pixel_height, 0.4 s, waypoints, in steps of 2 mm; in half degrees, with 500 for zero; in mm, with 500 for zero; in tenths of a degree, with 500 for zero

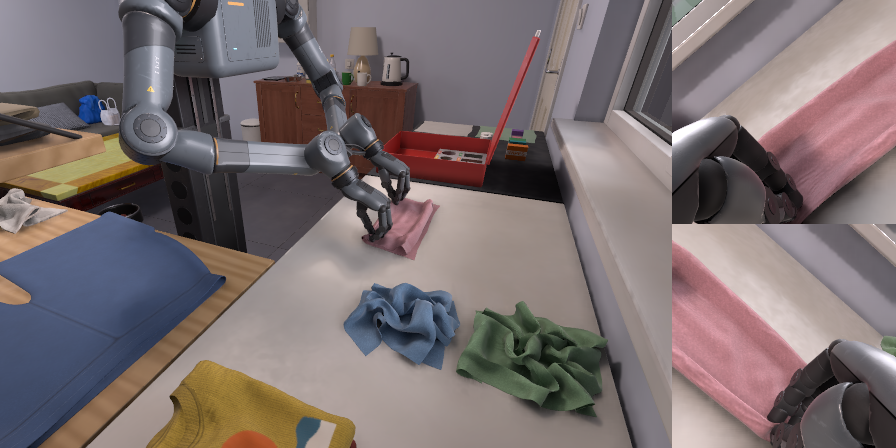R 87 423 762, 3 100 0, 94 -3 -33, 0, tips 16 45 121, 24 58 124, 6 57 123, -13 54 121. L 165 422 947, 11 99 -8, -89 13 44, 0, tips 16 -48 122, 24 -53 125, 6 -51 125, -13 -47 121. Base. Camera 1199, 0 47 88, 100 0 0

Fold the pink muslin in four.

R371231386500500501500t505527485i498481492m500491496r500500500 L394195393504500508500t501506501i500501499m500499499r500494500 B500500500
